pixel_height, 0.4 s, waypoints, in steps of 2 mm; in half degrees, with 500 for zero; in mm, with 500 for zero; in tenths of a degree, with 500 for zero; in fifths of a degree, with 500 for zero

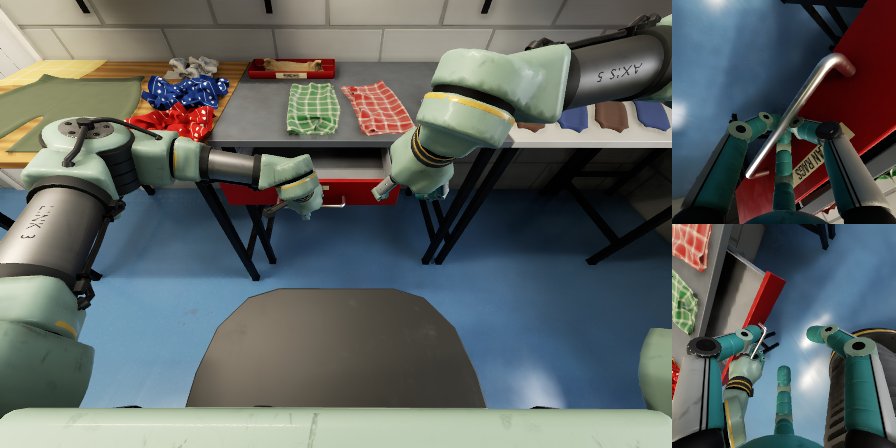R 123 315 343, 0 87 50, -1 50 -87, 60, tips 0 -38 147, 32 19 147, -33 19 146. L -77 514 470, 0 87 50, -87 -25 43, 0, tips 0 6 146, 6 -4 145, -4 -3 145. Base. Head 0 52. Camera 1205, 0 79 62, 100 0 0

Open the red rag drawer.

R402182445500500500501i500500500m500500500 L307207347500500500526t500477484i475515479m524514479 B500500500
